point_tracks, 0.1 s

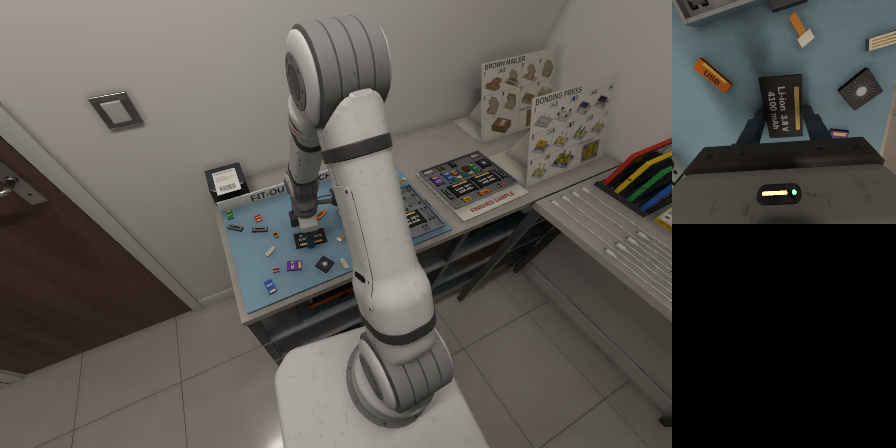R -83 37 828, 0 62 79, 27 76 -60, 55. Base. Head -17 52. Camera 697, 0 -62 -78
0: (304.3, 209.4, 0.734)
1: (305.2, 225.9, 0.850)
2: (310.4, 245.2, 0.806)
base: (0.000, 0.000, 0.000)
head: (-0.299, 0.899)

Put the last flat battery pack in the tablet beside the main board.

0: (304.0, 209.4, 0.734)
1: (305.3, 226.9, 0.848)
2: (309.9, 244.2, 0.808)
